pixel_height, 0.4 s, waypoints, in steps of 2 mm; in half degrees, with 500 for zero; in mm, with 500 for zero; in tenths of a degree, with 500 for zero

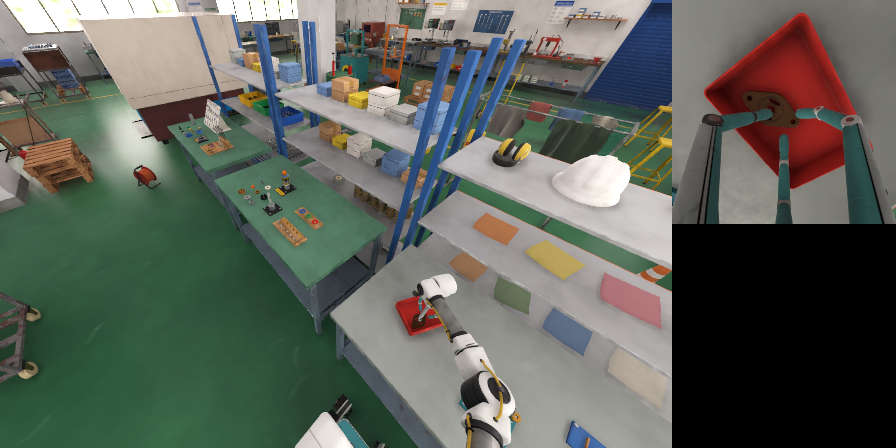R 426 1099 459, 0 100 0, 74 0 67, 42, tips 0 -27 200, 24 14 199, -24 14 200. Base. Camera 1986, 0 71 70, 100 0 0

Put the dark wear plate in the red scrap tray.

R426309487500500500534t500481500i517510500m483510500 B500500500
